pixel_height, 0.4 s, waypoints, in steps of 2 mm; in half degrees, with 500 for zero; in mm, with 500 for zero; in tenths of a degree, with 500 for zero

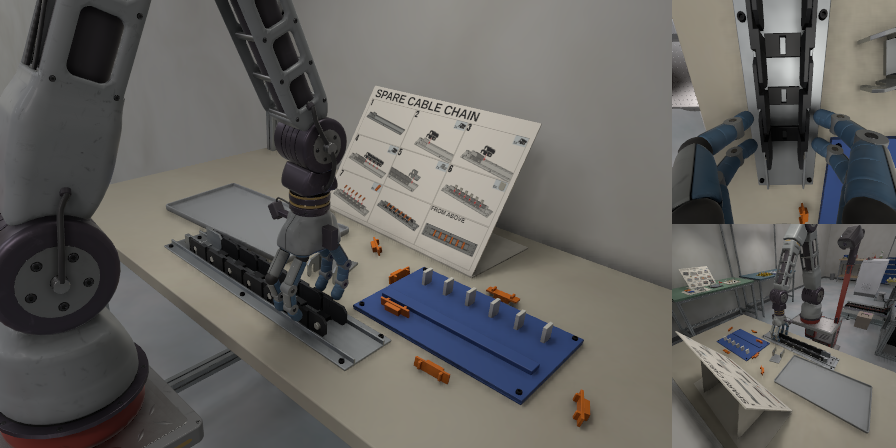R -29 462 724, 0 100 0, 71 0 71, 66, tips 18 -41 146, 18 41 146, -18 41 146, -18 -41 146. Base. Camera 1341, 1 42 91, 100 -3 0

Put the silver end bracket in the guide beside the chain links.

R311269458500468500501i500500500m500500500r500499500 B500500500
